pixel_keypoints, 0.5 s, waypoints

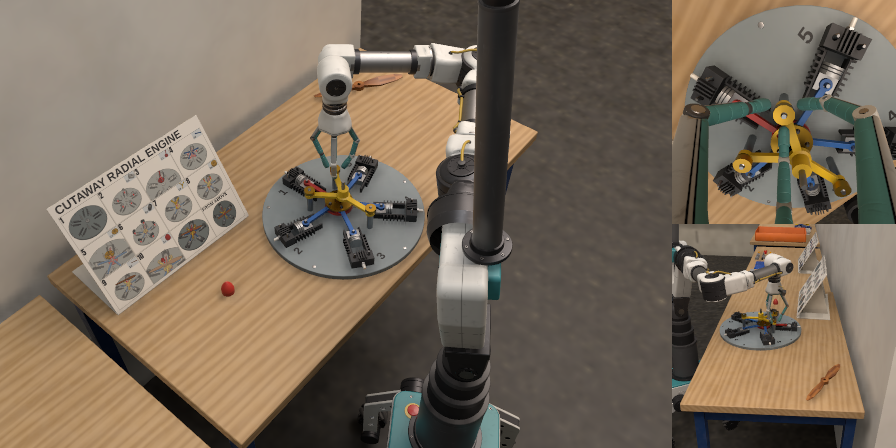R -2 -148 1792, 0 65 76, 84 41 -36, 37, tips 0 -25 199, 22 13 199, -21 12 199. Base. Camera 1346, -1 -65 -76

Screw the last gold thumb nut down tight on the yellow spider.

R498364500489424486507406513t500500500i500500500m500500500 B500500500
